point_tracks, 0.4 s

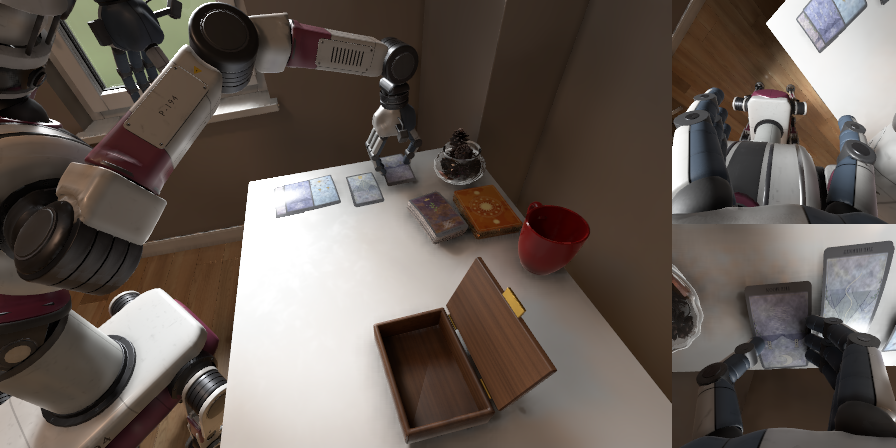R 142 -154 795, 12 70 70, -98 20 -3, 47, tips 0 -32 145, 23 33 147, 0 32 147, -23 33 146. L -301 -225 577, 12 70 70, 78 37 -50, 126, tips 0 76 145, 23 -74 147, 0 -74 147, -23 -74 147. Camera 512, -12 -70 -70
0: (393.2, 114.1, 0.711)
1: (406.2, 157.3, 0.796)
2: (379.7, 162.6, 0.794)
3: (0.000, -0.032, 0.145)
4: (0.023, 0.033, 0.147)
5: (0.000, 0.032, 0.147)
6: (-0.023, 0.033, 0.146)
10: (127.2, 19.4, 0.493)
11: (188.8, 104.1, 0.541)
12: (145.4, 89.9, 0.614)
13: (0.000, 0.076, 0.145)
14: (0.023, -0.074, 0.147)
15: (0.000, -0.074, 0.147)
16: (-0.023, -0.074, 0.147)

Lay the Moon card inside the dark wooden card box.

0: (388.6, 114.7, 0.706)
1: (398.9, 158.9, 0.791)
2: (378.2, 163.0, 0.790)
3: (0.000, -0.023, 0.143)
4: (0.023, 0.028, 0.146)
5: (0.000, 0.028, 0.146)
6: (-0.023, 0.028, 0.145)
10: (127.6, 19.7, 0.493)
11: (189.1, 104.2, 0.541)
12: (145.7, 90.0, 0.614)
